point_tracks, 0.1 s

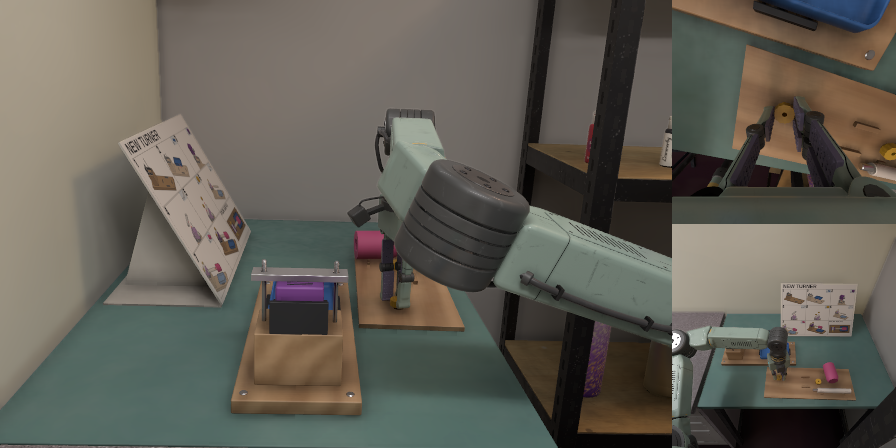R 97 105 956, -3 96 27, -28 -27 92, 23. Base. Camera 392, 3 -96 -27
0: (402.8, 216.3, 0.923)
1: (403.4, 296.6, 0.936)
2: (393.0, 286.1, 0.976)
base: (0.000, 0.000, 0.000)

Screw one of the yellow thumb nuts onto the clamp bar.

0: (403.1, 211.7, 0.921)
1: (402.2, 290.8, 0.940)
2: (394.6, 283.4, 0.969)
